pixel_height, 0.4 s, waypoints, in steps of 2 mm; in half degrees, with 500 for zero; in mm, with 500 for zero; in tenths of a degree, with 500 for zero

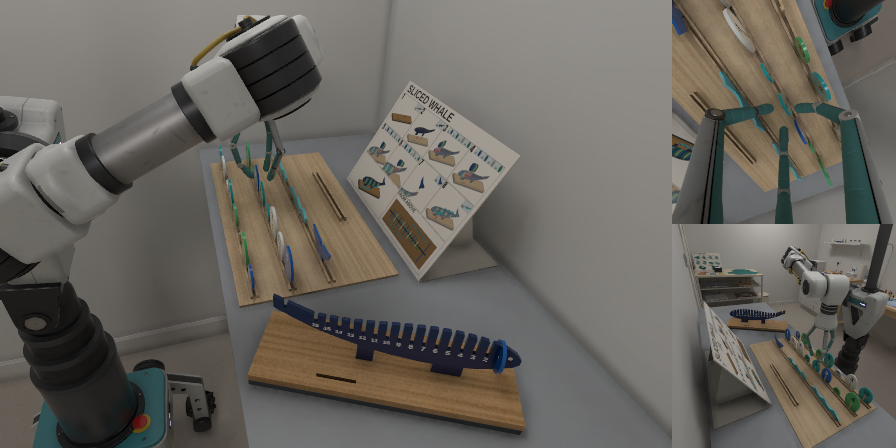R -146 481 858, -1 100 0, -75 -1 66, 37, tips 0 -25 200, 22 13 200, -21 12 200. Base. Camera 1429, 3 59 81, 100 -5 0

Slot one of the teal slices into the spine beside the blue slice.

R262181460500500499484t500509500i493496500m507496500
